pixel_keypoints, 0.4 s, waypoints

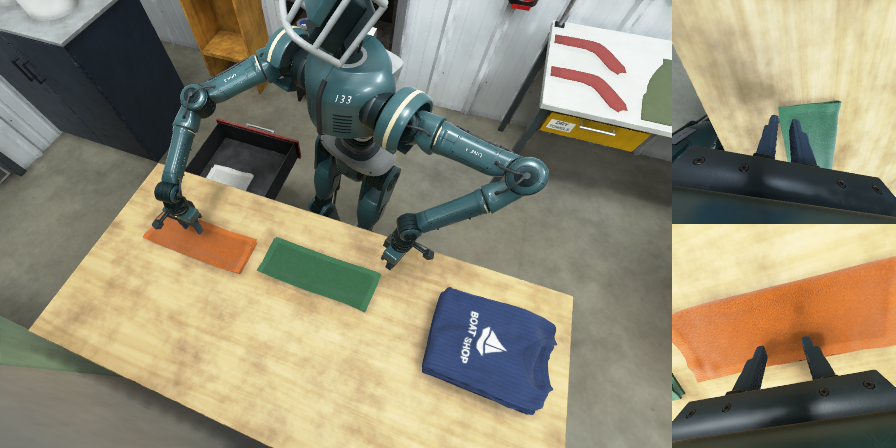R -519 15 1202, 0 54 84, -93 -31 19, 50. L 180 128 1075, -9 57 81, -65 58 -48, 17. Base. Camera 1936, -3 -47 -88

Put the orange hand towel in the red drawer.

R348495539369523539353514538 L563528500 B500500500
